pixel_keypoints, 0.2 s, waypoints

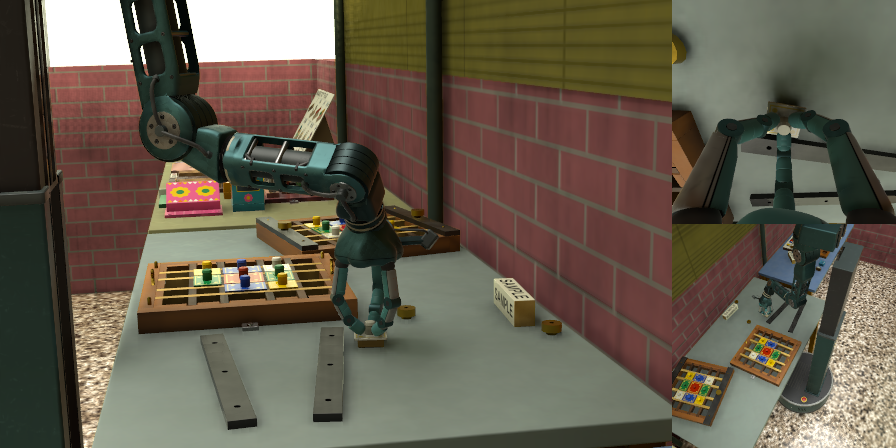R 50 145 1401, 3 98 19, -34 19 -92, 14, tips 0 -15 153, 13 8 152, -13 8 152. Base. Camera 438, -3 -98 -19

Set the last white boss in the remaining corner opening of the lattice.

R531526500535643496530648504t500509495i488493493m512493493 B500500500
